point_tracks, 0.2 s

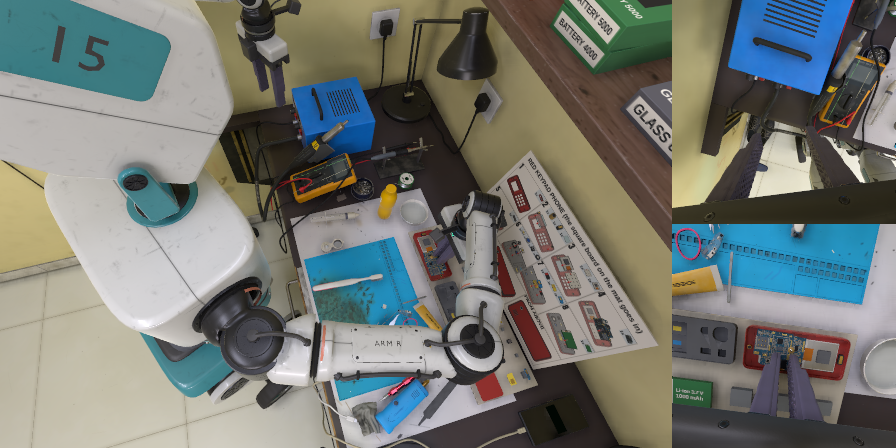R 279 86 934, -6 46 89, -26 -86 43, 11. L -162 -332 887, -2 45 89, 66 68 -33, 60. Base. Camera 898, 2 -45 -89
0: (455.8, 236.1, 0.828)
1: (441.8, 260.6, 0.927)
2: (437.2, 250.0, 0.941)
10: (263.1, 50.1, 0.780)
11: (280.6, 101.1, 0.874)
12: (261.8, 83.5, 0.901)
base: (0.000, 0.000, 0.000)

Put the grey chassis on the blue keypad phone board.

0: (457.1, 235.2, 0.822)
1: (442.8, 260.0, 0.922)
2: (438.1, 249.3, 0.935)
